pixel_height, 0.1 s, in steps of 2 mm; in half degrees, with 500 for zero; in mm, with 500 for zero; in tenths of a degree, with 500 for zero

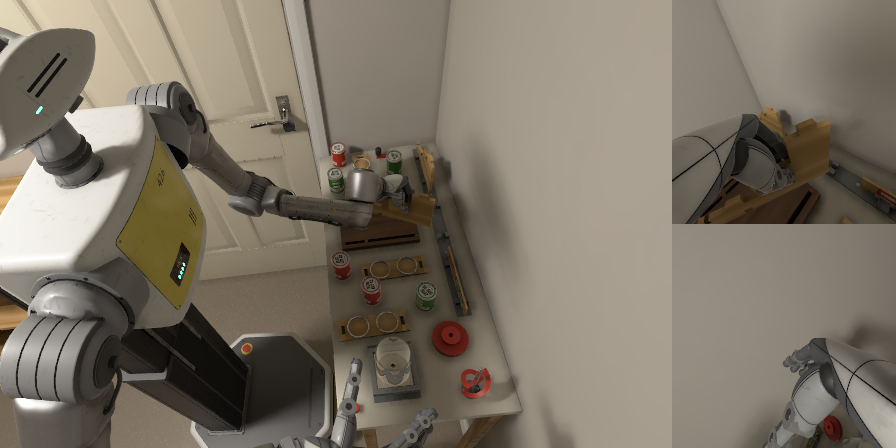R 12 628 163, 54 -1 84, 78 38 -49, 104, tips 9 -10 133, 25 112 135, 7 113 135, -11 113 131. L 100 940 745, 31 94 -11, -39 2 -92, 4, tips 17 -42 135, 26 -62 136, 7 -62 134, -11 -72 131. Base. Camera 1894, -9 80 60, 99 11 0

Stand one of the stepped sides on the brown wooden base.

R391391633 L400210472500480501496t504479492i498508497m499510494 B500500500
